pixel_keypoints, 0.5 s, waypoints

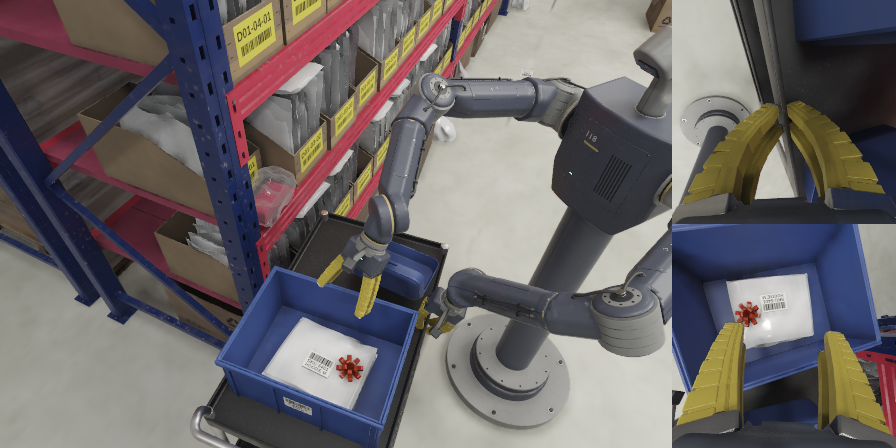R 15 174 1046, -41 82 41, -74 -56 39, 93. L 251 284 1257, -29 56 77, -87 -50 3, 5. Camera 1959, -1 -69 -72

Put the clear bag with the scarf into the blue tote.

R507493560504571573467522561 L608622500584646500590651500
